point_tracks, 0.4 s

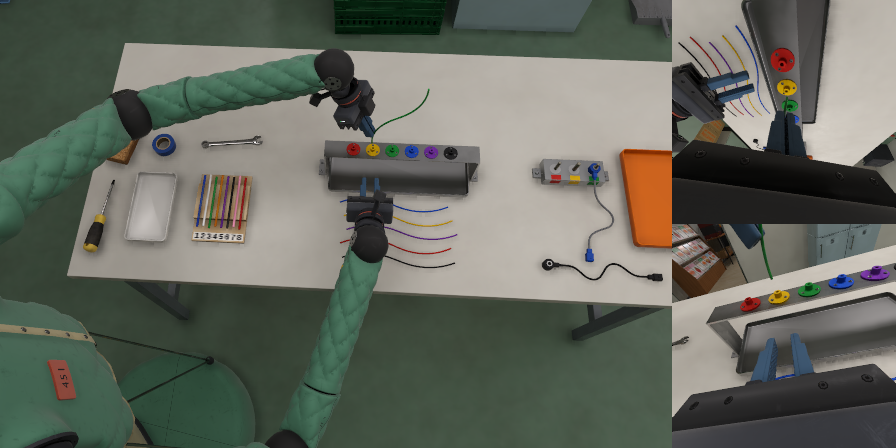R 87 -103 1358, 6 -72 69, 100 4 -4, 20. L 81 -227 1295, 41 49 77, 40 -86 33, 2. Camera 2114, -1 -37 -93
0: (368.6, 216.0, 1.275)
1: (361.3, 182.3, 1.358)
2: (377.1, 182.9, 1.357)
10: (349.0, 96.7, 1.203)
11: (370.1, 126.2, 1.298)
12: (366.6, 133.4, 1.291)

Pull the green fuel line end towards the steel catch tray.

0: (368.6, 215.9, 1.275)
1: (361.4, 182.2, 1.359)
2: (377.1, 182.8, 1.357)
10: (349.0, 96.7, 1.203)
11: (369.9, 126.5, 1.298)
12: (366.8, 133.0, 1.292)
